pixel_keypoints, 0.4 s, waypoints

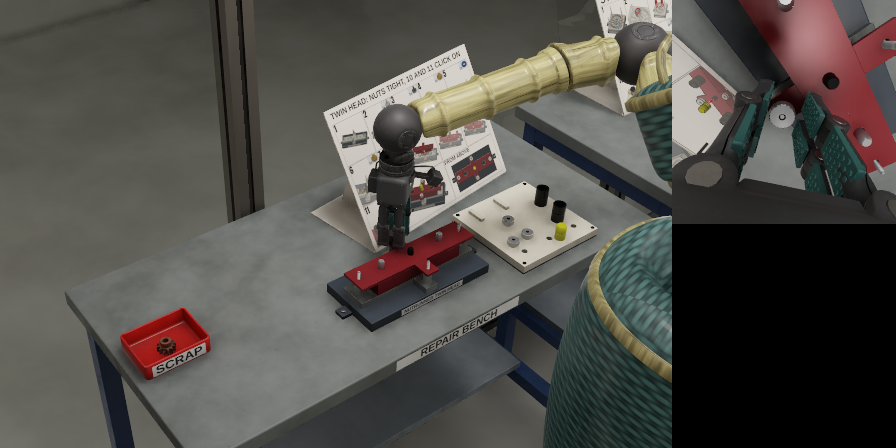R 110 15 1834, 1 79 61, -27 59 -76, 31. Base. Camera 1211, 0 -80 -60

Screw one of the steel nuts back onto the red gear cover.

R558433500549499499563520502 B500500500
